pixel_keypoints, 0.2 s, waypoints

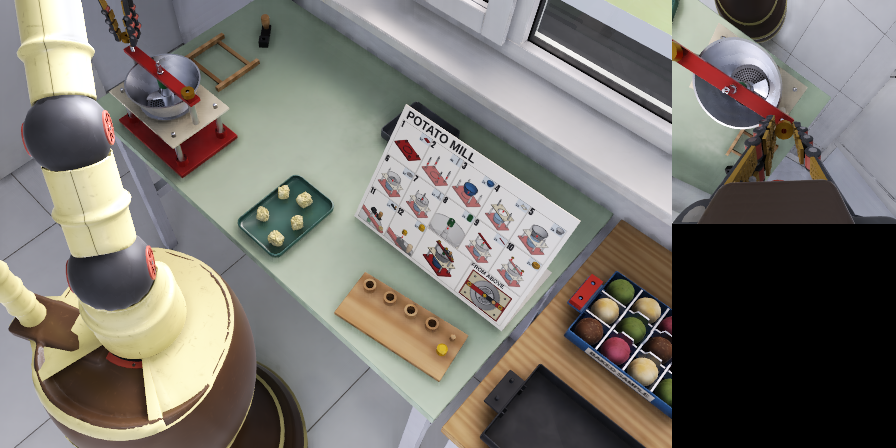R -480 -437 1452, 0 53 85, -99 -11 7, 27. Base. Camera 1254, 0 -53 -85

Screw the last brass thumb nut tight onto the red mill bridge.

R276155504300221504284218503 B500500500
